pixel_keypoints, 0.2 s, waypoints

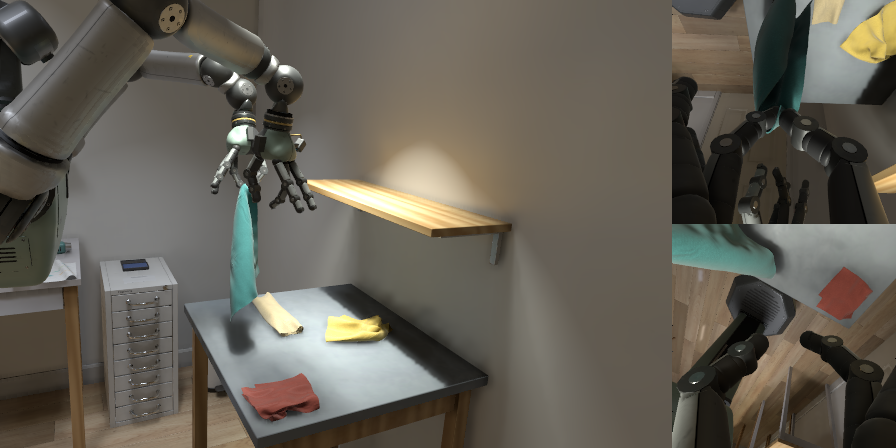R -149 -54 1009, -20 94 26, 85 30 -44, 27, tips 0 -23 145, 23 102 129, 0 22 146, -23 102 129. L -212 -92 1165, 10 99 -12, 90 -4 43, 0, tips 0 4 143, 23 -78 145, 0 -7 149, -23 -87 141. Base. Camera 560, 7 -97 -22

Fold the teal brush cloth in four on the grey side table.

R438376500420455501439466499t500499500i500500500m500500500r500500500 L409371500t500478487i500499500m500542469r500498499 B500500500
